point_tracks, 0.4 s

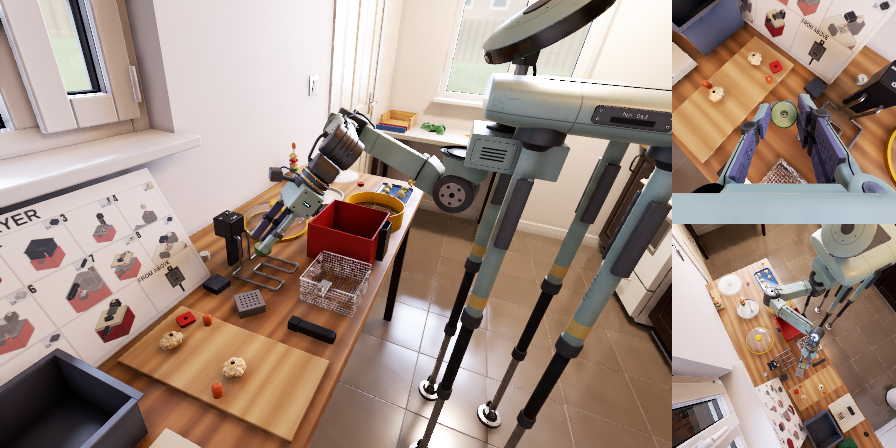R -148 32 688, -65 74 17, -32 -47 82, 34. Base. Camera 546, 7 -87 -48
0: (300.4, 194.9, 0.667)
1: (266.5, 244.9, 0.666)
2: (262.8, 231.8, 0.710)
base: (0.000, 0.000, 0.000)

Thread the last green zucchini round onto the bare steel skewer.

0: (310.3, 171.8, 0.756)
1: (278.4, 213.8, 0.763)
2: (277.7, 204.1, 0.808)
